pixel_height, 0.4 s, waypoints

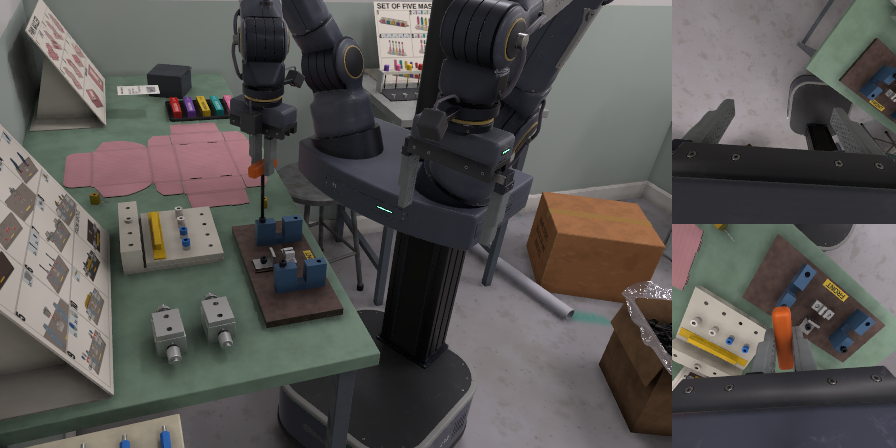R -100 449 917, 0 100 0, 87 0 -50, 17. L 163 346 604, 0 100 0, -75 0 66, 110. Base. Camera 633, 4 52 85, 100 -7 0

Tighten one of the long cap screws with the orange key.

R262167181500511500484 L444213287500500500500
